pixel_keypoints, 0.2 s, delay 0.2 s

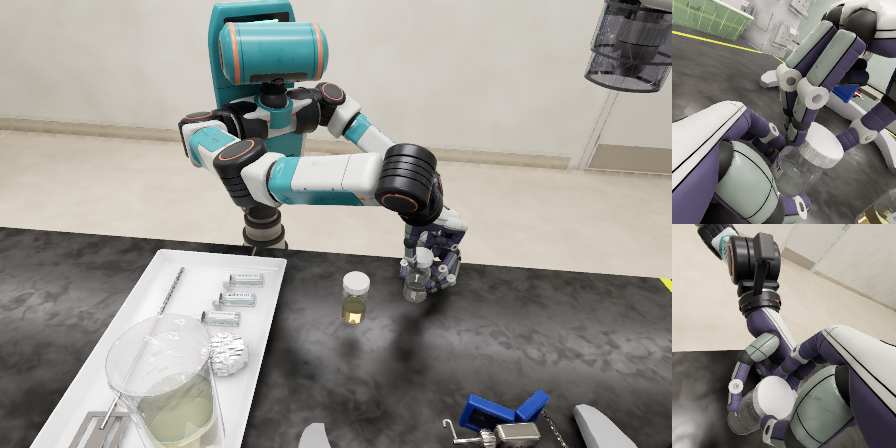R 152 52 727, -4 81 59, 75 -36 55, 36, tips 14 19 121, 24 71 122, 6 69 122, -8 29 64, -17 31 56. L 154 101 759, -58 74 -35, -78 -38 49, 36, tips 14 -17 122, 24 -68 123, 6 -68 123, -8 -28 64, -17 -31 56. Camera 557, 4 -81 -58

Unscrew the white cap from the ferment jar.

R599449492579544498594531487t503512498i499491499m500492498r500500499l501500501 L615510500574574495593590505t502477494i499507498m500510497r500500499l501500500
